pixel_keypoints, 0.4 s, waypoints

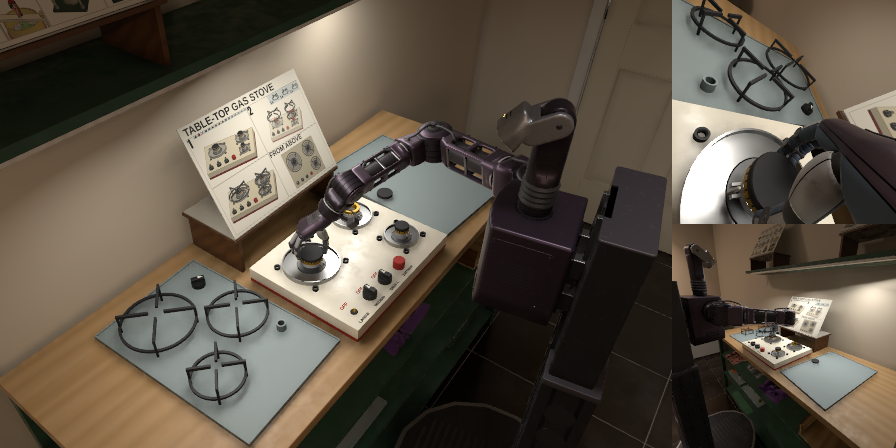R -62 71 1454, 0 77 63, -97 14 -17, 53, tips 13 6 105, 21 71 105, 5 72 105, -8 36 47, -18 35 43. Base. Camera 1873, 0 -77 -64

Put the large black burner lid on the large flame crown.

R473485500489536500458544500t500495500i500504500m500504500r500500500l500500500 B500501500
